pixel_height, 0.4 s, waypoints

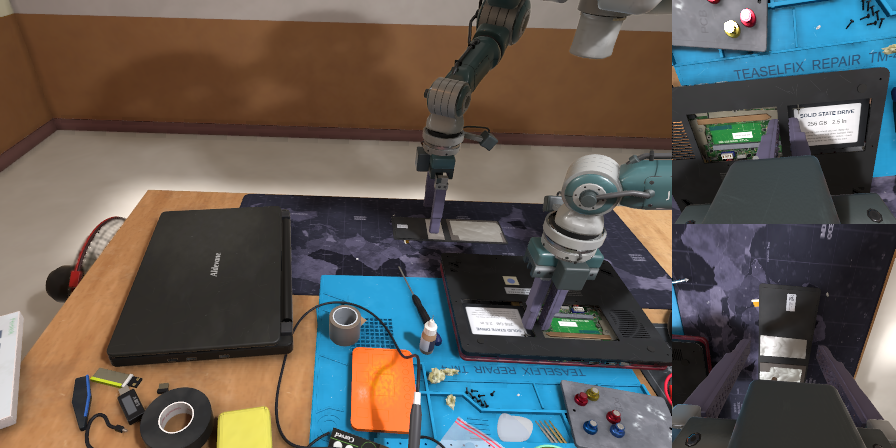R 194 479 712, 2 100 0, 5 0 100, 80. L 303 486 446, 0 100 0, -100 0 5, 11. Camera 524, 1 58 81, 100 -2 0

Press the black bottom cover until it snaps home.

R430212045 L536320037500500500515
